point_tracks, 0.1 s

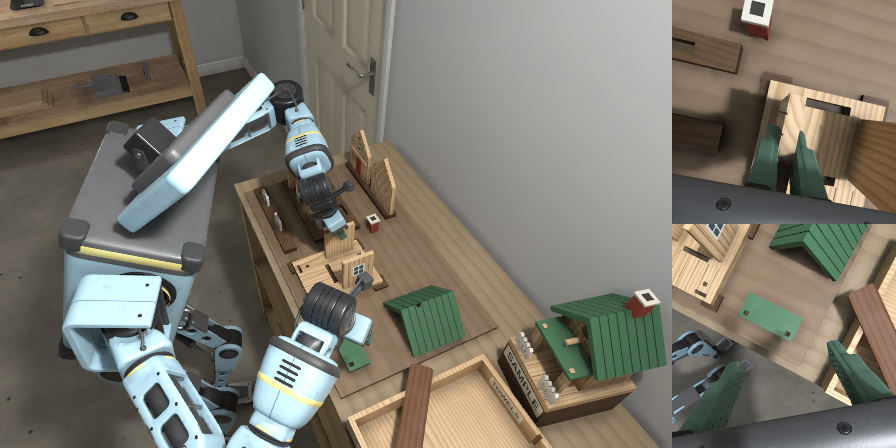R 24 218 937, 17 39 91, 90 32 -30, 80. L 14 25 1296, 31 53 79, 42 67 -61, 11. Base. Camera 1923, 0 -68 -73
0: (337.2, 318.3, 0.828)
1: (325.1, 320.6, 0.952)
2: (369.3, 339.7, 0.921)
10: (326.0, 208.1, 1.202)
11: (342.2, 235.5, 1.287)
12: (337.5, 228.0, 1.306)
base: (0.000, 0.000, 0.000)

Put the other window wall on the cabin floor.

0: (337.3, 318.4, 0.828)
1: (325.1, 320.6, 0.952)
2: (369.4, 339.7, 0.921)
10: (326.1, 208.3, 1.202)
11: (343.3, 237.4, 1.283)
12: (336.5, 226.5, 1.311)
